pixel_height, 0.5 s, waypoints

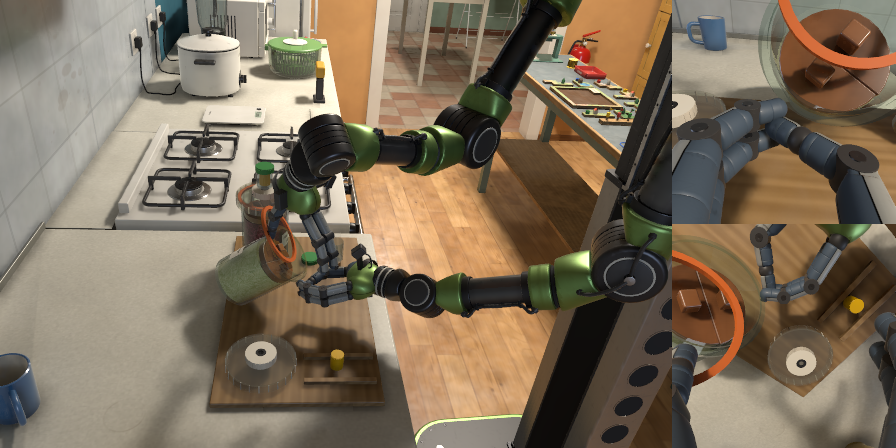R -33 570 833, 6 100 2, 74 -3 -67, 126, tips 0 -76 145, 12 74 146, -12 73 146. L -22 683 870, -99 16 -5, -5 1 100, 0, tips 0 -5 139, 12 -7 145, -12 -7 144. Base. Camera 774, 3 53 85, 100 -6 0

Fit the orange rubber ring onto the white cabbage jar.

R297247203499500499499t500501500i500500500m500499500 L303285090500500500500t500499500i500502499m500502499 B500500500
